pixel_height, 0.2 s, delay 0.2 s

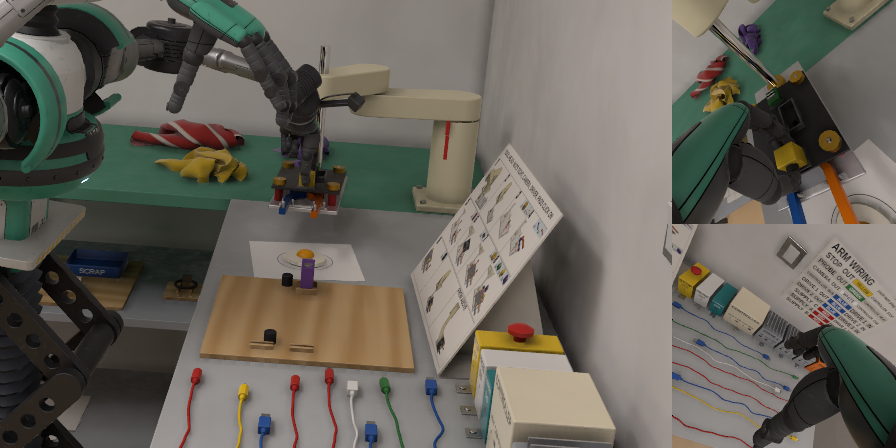R -94 257 1176, 0 100 0, 100 0 -7, 96, tips 15 -12 123, 21 106 124, 4 106 125, -13 107 122, -28 104 102. L -12 572 2070, 1 100 2, -5 2 -100, 28, tips 15 -24 124, 23 -67 126, 8 -68 125, -10 -43 56, -22 -42 51. Base. Camera 713, 2 31 95, 100 -8 0

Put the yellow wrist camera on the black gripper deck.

R228107456t500500500i500500500m500500500r500500500l500500500 L305175139500500500511t500505500i500492499m499494500r500502504l501502503 B500500500
